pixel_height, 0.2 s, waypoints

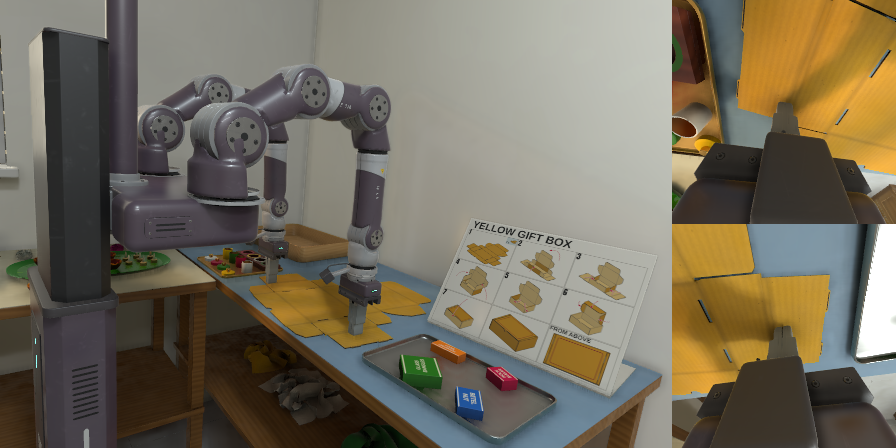R 82 420 957, 0 100 -1, 60 0 -80, 0. L -159 419 1270, 1 100 1, 60 0 -80, 0. Base. Camera 435, 2 18 98, 100 -9 0

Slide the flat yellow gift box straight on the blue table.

R357330009501500500505 L270280010499500501500 B500500500
